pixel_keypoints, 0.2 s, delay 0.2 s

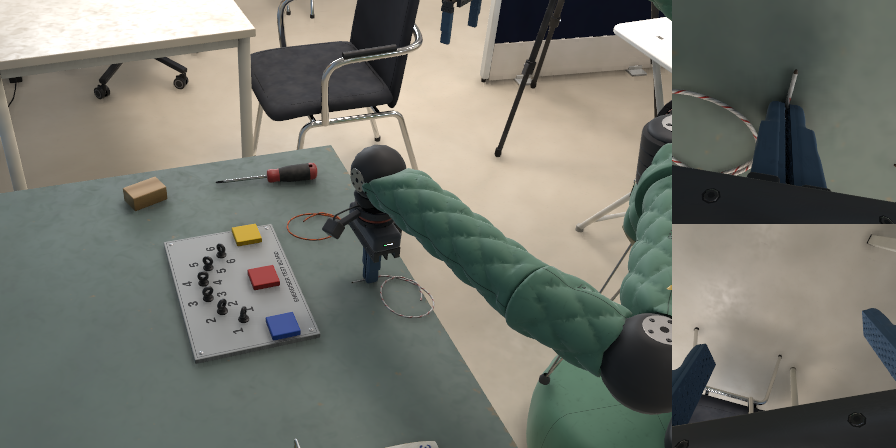R 273 -430 1800, -3 80 60, -60 47 -65, 110. L 60 85 1401, -3 80 60, -36 -57 73, 2. Camera 1724, 4 -80 -60

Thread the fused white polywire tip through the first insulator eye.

R628137500636196500607223500 L528492488523571488526580490
